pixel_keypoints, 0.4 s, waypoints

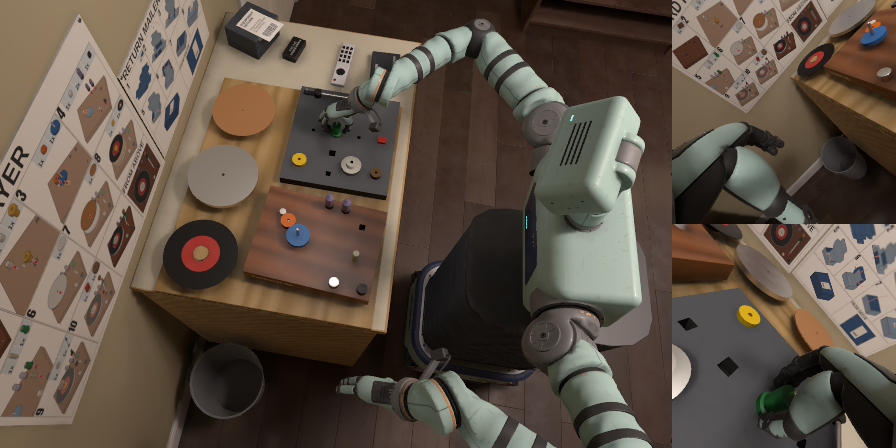R 1 -250 1226, -4 38 92, -99 -15 2, 31, tips 13 17 105, 20 61 105, 5 61 105. L 61 306 855, -4 39 92, 99 16 -2, 81, tips 13 10 103, 18 -89 104, 3 -90 105. Base. Camera 1095, 4 -39 -92

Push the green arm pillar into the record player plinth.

R501315500507360500492356500t500507500i500494500m500494500 L540739500 B500500500
